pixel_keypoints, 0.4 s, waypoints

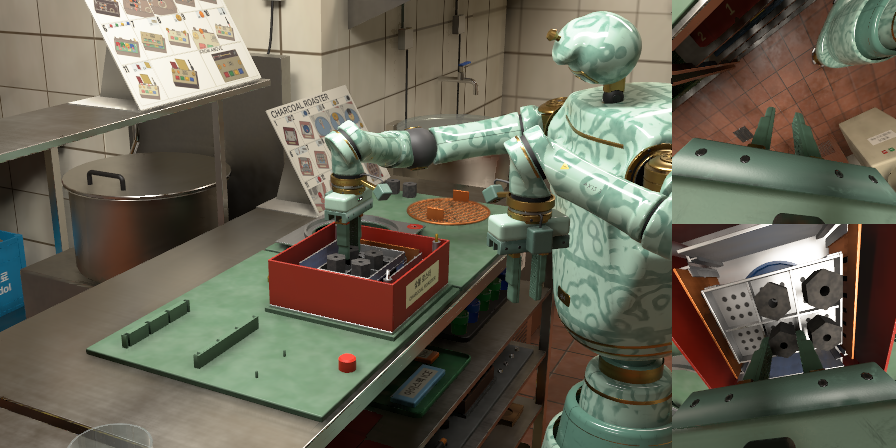R 26 50 1729, 2 95 32, -48 28 -83, 34. L 283 102 1333, 1 95 32, 96 -9 25, 25. Base. Camera 1567, -1 -95 -32

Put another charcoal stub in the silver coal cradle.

R512450501520530504504546497 L691487500700598500672603500 B500500500
